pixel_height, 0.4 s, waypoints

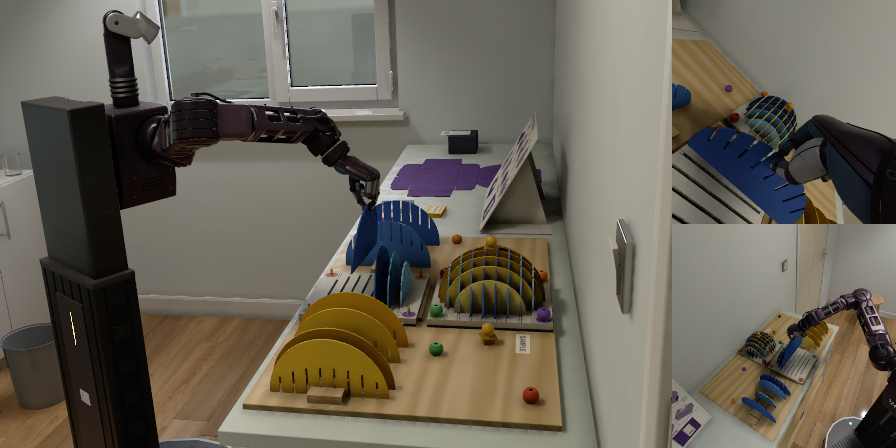R 39 456 1572, 4 100 -5, 98 -5 -21, 0, tips 17 34 103, 16 46 105, 5 33 54, -8 32 49, -18 32 46. Base. Camera 683, -2 30 95, 100 6 0

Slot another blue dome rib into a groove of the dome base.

R367227181499495492500t500507497i500494498m500500500r500500500l500500500 B500500500
